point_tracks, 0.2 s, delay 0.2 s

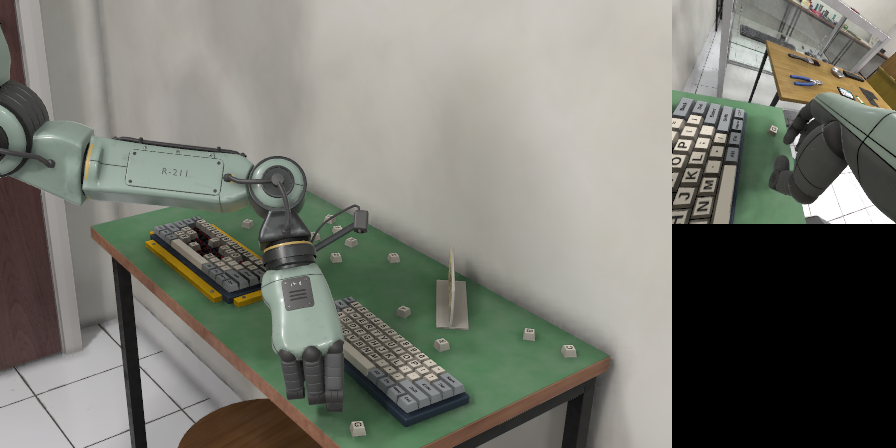R -7 210 1073, 14 90 42, 12 41 -91, 10, tips 23 36 129, 24 78 131, 8 52 90, -13 49 80. Base. Camera 650, 1 -91 -41
0: (314.7, 311.2, 1.023)
1: (327.9, 388.1, 1.087)
2: (330.7, 402.6, 1.060)
3: (0.023, 0.036, 0.129)
4: (0.024, 0.078, 0.131)
5: (0.008, 0.052, 0.090)
6: (-0.013, 0.049, 0.080)
base: (0.000, 0.000, 0.000)

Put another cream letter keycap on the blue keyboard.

0: (330.1, 332.4, 0.994)
1: (344.7, 410.0, 1.058)
2: (347.2, 425.4, 1.031)
3: (0.023, 0.035, 0.129)
4: (0.024, 0.077, 0.131)
